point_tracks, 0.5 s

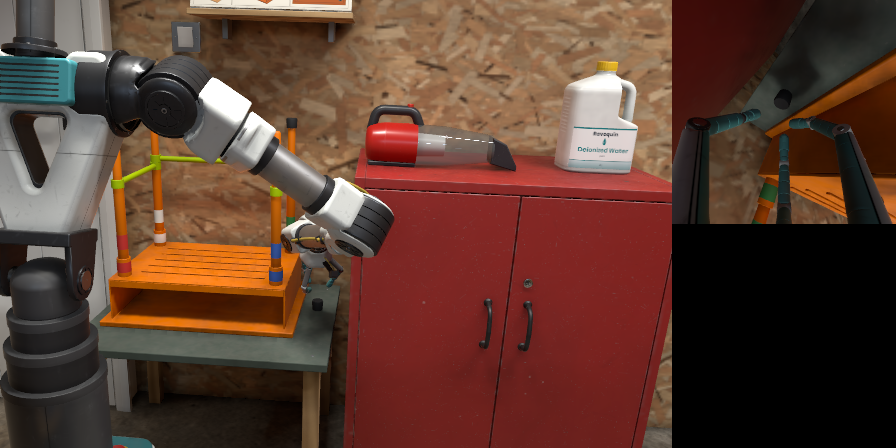R -68 173 1622, -10 59 80, -99 0 -12, 39, tips 0 -47 200, 13 8 200, -13 8 199. Base. Camera 1154, 3 -96 -28
0: (314.1, 260.8, 1.526)
1: (321.4, 283.3, 1.626)
2: (300.9, 283.5, 1.618)
3: (0.000, -0.047, 0.200)
4: (0.013, 0.008, 0.200)
5: (-0.013, 0.008, 0.199)
base: (0.000, 0.000, 0.000)

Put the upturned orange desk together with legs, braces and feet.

0: (314.2, 263.4, 1.532)
1: (321.7, 285.4, 1.632)
2: (301.1, 285.7, 1.626)
5: (-0.013, 0.008, 0.200)
